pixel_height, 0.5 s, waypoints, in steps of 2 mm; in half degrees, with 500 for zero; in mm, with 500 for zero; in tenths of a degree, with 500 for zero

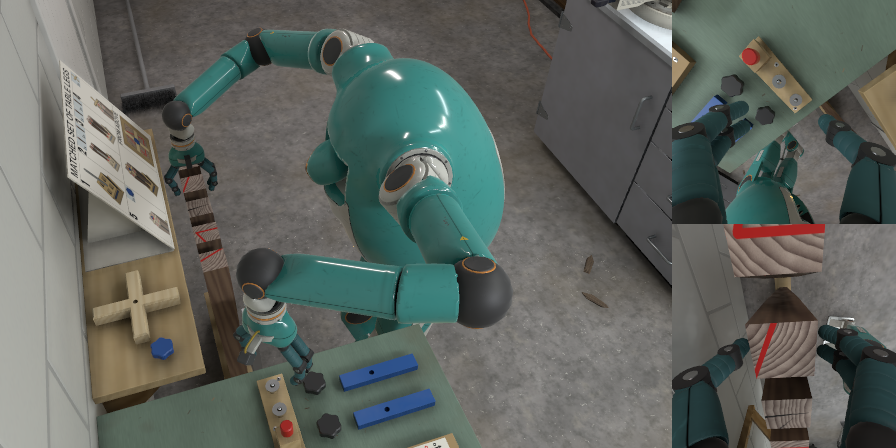R -396 1198 1294, 1 100 -1, 95 -1 31, 72, tips 0 -45 146, 12 44 147, -12 44 147. L -116 955 598, 0 100 0, -89 0 45, 74, tips 0 46 146, 12 -45 147, -12 -45 147. Base. Camera 1966, -1 72 69, 100 1 0

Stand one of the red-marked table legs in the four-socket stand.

R192185385500500500466t500543487i500463493m500463492 L273361506500500500501t500500500i500500500m500500500 B500500500
